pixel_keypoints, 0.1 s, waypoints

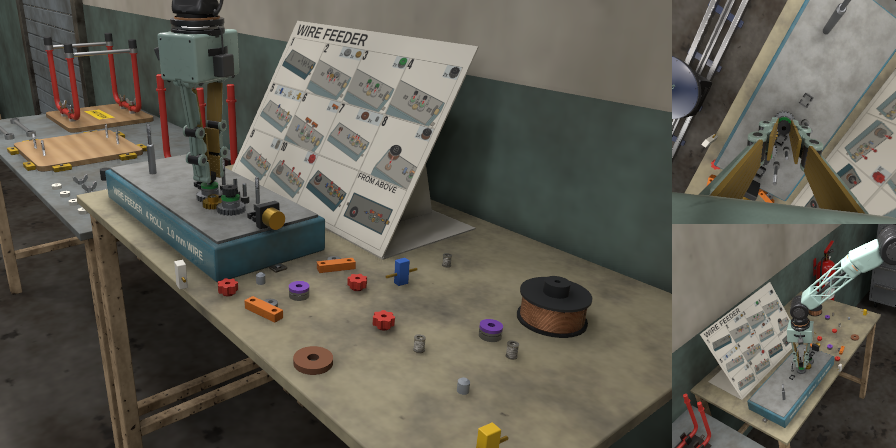R -235 -106 1182, -1 92 38, 48 -33 81, 24. Base. Camera 1308, 1 -92 -38

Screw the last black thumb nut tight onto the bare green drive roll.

R367318501367416511378414491 B500500500
